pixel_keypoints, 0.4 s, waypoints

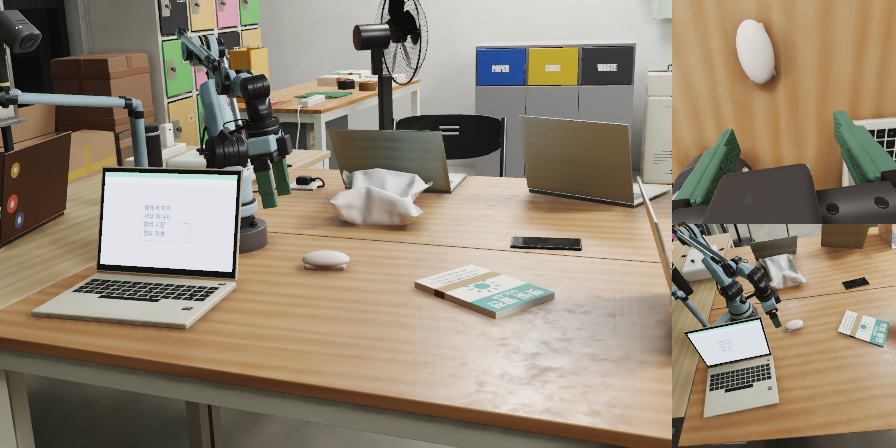R -117 -57 1657, 18 95 24, -20 27 -94, 94. Camera 543, -4 -96 -27

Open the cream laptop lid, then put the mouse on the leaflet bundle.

R457433529481505526470528527
